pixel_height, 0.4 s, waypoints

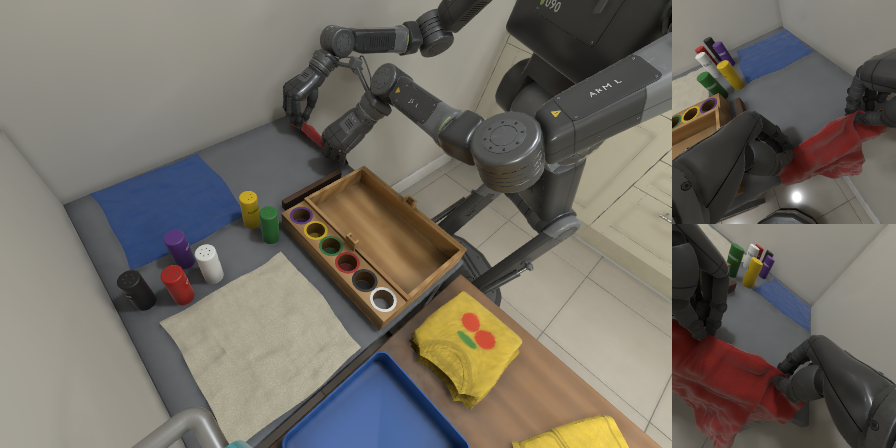R -51 568 796, -9 98 -15, -75 -17 -64, 0, tips 17 40 124, 23 51 126, 8 50 126, -13 47 122, -27 49 109. L 40 567 692, -9 94 34, 80 -14 58, 0, tips 17 -45 123, 22 -57 126, 4 -51 124, -12 -48 122, -28 -50 109. Base. Camera 608, 6 78 62, 100 -8 0

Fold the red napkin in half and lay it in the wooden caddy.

R287128035500499501501t503531483i497481491m497489494r500500500l500500500 L321155036500500500500t499491496i499510496m500502499r500499500l500500500 B500499500
